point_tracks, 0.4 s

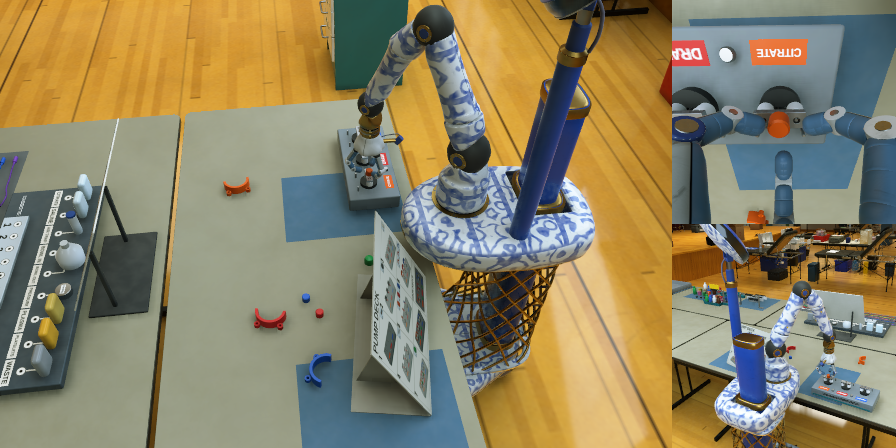R 100 -164 1879, 1 69 73, -42 66 -62, 39, tips 0 -28 133, 24 13 133, -23 13 133. Base. Camera 2166, -1 -69 -73
0: (368.3, 139.7, 1.791)
1: (370.9, 164.4, 1.897)
2: (363.6, 175.9, 1.860)
3: (0.000, -0.028, 0.133)
4: (0.024, 0.013, 0.133)
5: (-0.023, 0.013, 0.133)
base: (0.000, 0.000, 0.000)

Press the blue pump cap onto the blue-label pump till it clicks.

0: (355.9, 154.1, 1.723)
1: (361.6, 178.5, 1.829)
2: (349.3, 191.8, 1.790)
3: (0.000, -0.033, 0.134)
4: (0.028, 0.017, 0.134)
5: (-0.029, 0.016, 0.134)
